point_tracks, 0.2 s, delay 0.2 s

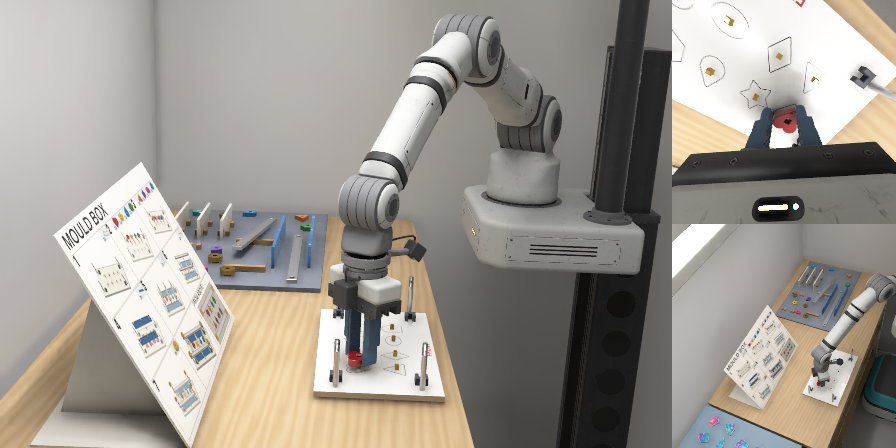R 37 186 1225, -4 96 26, 60 23 -77, 29. Base. Camera 537, 4 -96 -27
0: (364.1, 272.6, 1.193)
1: (349.8, 344.9, 1.243)
2: (370.6, 356.6, 1.206)
base: (0.000, 0.000, 0.000)

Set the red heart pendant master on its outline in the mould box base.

0: (363.9, 278.2, 1.195)
1: (355.5, 353.5, 1.234)
2: (364.2, 358.5, 1.219)
